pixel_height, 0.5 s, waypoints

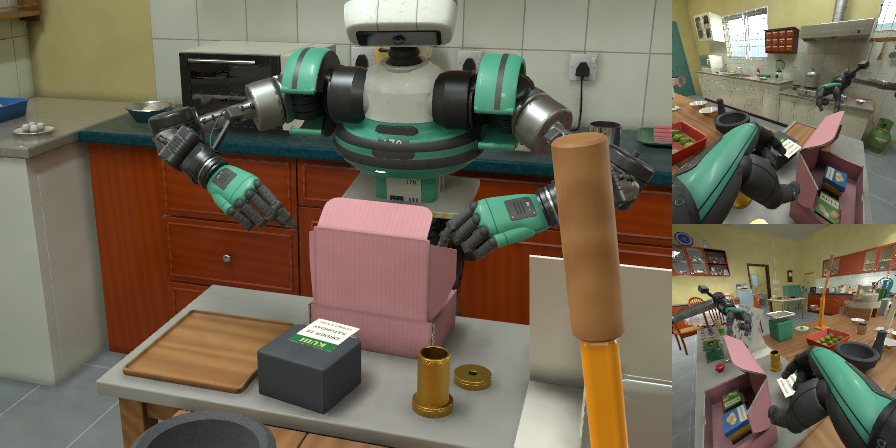R -89 438 1312, 71 71 4, 29 -24 -93, 27, tips 15 17 124, 15 76 126, 6 43 74, -10 40 66, -21 39 59. L 187 439 1206, -49 71 50, 84 24 48, 28, tips 15 -17 124, 15 -77 126, 6 -44 75, -10 -40 66, -21 -39 59. Base. Camera 655, 0 32 95, 100 1 0

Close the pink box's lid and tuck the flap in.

R305234190501500499501t500500500i500500500m500500500l500500500 L441252188501500499501t500500500i500500500m500500500r500500501l500500500 B500500500
